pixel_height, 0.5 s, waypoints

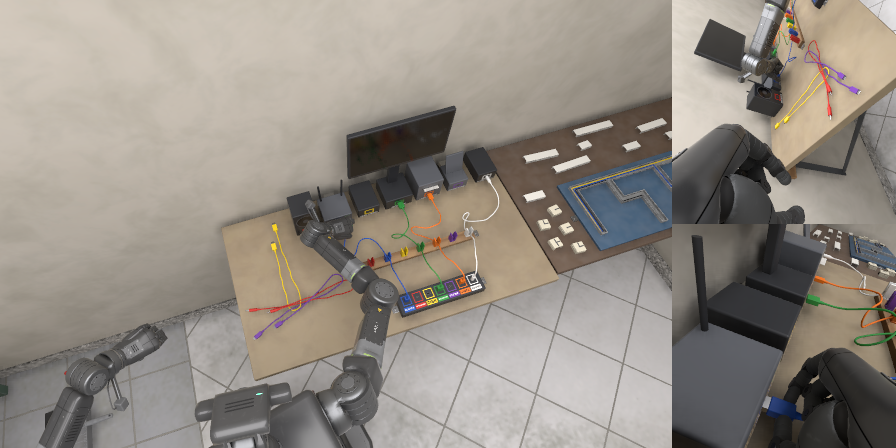R -37 1444 778, -7 92 38, 96 -5 29, 2, tips 18 37 106, 18 63 107, 6 45 63, -10 43 56, -22 41 51. L -554 1237 310, -14 90 41, -85 11 -52, 12, tips 15 -28 124, 15 -66 126, 6 -43 74, -10 -40 66, -22 -39 60. Base. Camera 1461, -3 88 48, 100 4 0

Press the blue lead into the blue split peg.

R338224018500503500498t502521486i504481489m500500499r500500500l501499501 L154340224500500500501t500500500i500500499m500500500r500500500l500500500 B500500500
